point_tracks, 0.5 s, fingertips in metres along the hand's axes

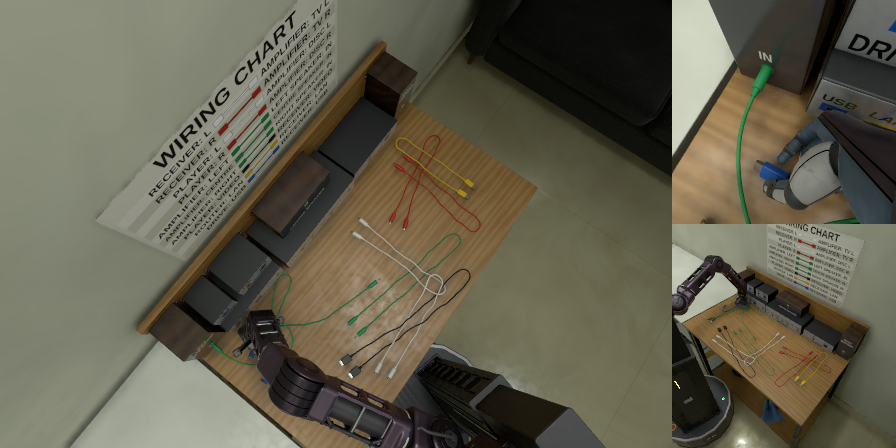R -234 353 1172, 11 81 58, -65 -38 66, 10, tips 13 23 104, 13 55 104, 6 37 56, -8 35 50, -19 35 44. Base. Camera 1240, 0 -24 -97
0: (241.4, 319.8, 1.103)
1: (254.6, 351.8, 1.162)
2: (249.0, 345.6, 1.182)
3 thumb: (0.013, 0.023, 0.104)
4 index: (0.013, 0.055, 0.104)
5 middle: (0.006, 0.037, 0.056)
6 ring: (-0.008, 0.035, 0.050)
7 little: (-0.019, 0.035, 0.044)
base: (0.000, 0.000, 0.000)

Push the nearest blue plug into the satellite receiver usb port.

0: (240.8, 318.0, 1.097)
1: (254.3, 350.4, 1.156)
2: (247.8, 343.4, 1.178)
3 thumb: (0.013, 0.022, 0.104)
4 index: (0.012, 0.061, 0.106)
5 middle: (0.005, 0.037, 0.061)
6 ring: (-0.008, 0.033, 0.053)
7 little: (-0.018, 0.033, 0.049)
